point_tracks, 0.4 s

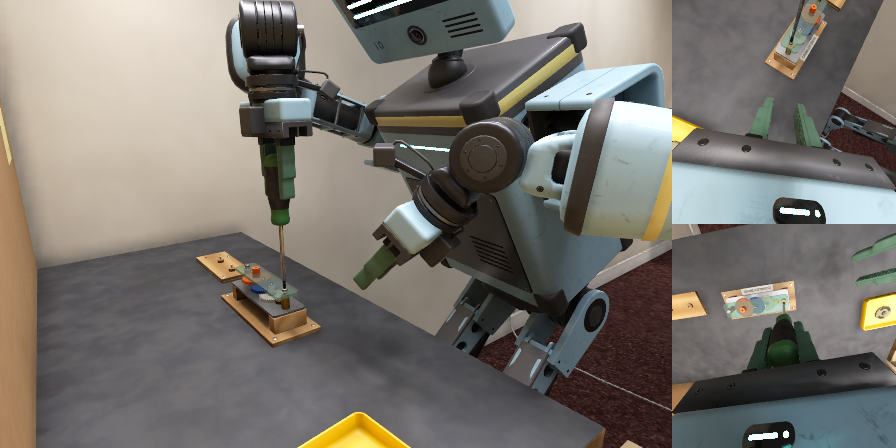R -81 -50 591, 4 97 26, 64 17 -75, 29. L 47 63 530, -52 64 57, 58 -22 78, 30. Base. Camera 322, -2 -97 -25
0: (272.2, 100.1, 0.560)
1: (269.6, 185.9, 0.609)
2: (287.9, 189.8, 0.573)
10: (433.3, 210.8, 0.462)
11: (381.3, 266.2, 0.550)
12: (361.4, 278.4, 0.511)
base: (0.000, 0.000, 0.000)

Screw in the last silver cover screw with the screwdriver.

0: (272.5, 103.2, 0.562)
1: (280.5, 189.5, 0.601)
2: (276.1, 192.0, 0.581)
10: (432.9, 211.3, 0.462)
11: (381.1, 266.6, 0.549)
12: (361.0, 279.0, 0.510)
